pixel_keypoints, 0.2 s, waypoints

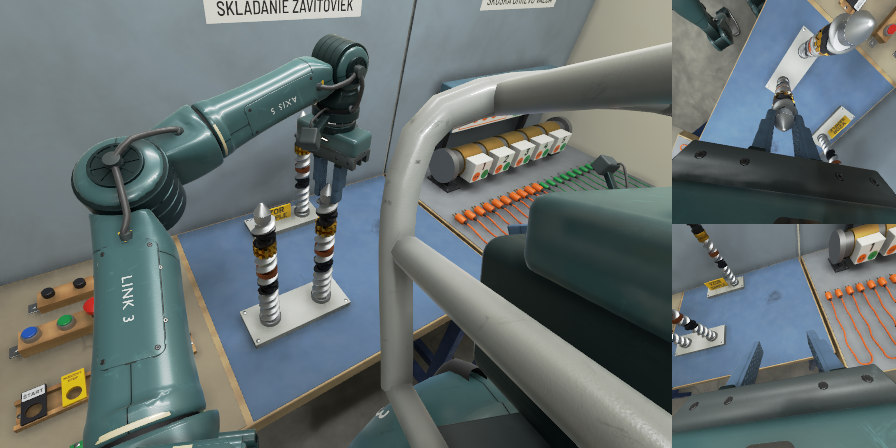R 351 1 655, -42 4 91, 87 -27 42, 62. L -13 -55 615, -9 77 63, -80 -43 41, 24. Base. Camera 651, 7 -76 -64

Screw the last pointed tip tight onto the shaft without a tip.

R761495502675509500704491501 L497351502478441505505460496 B500500500
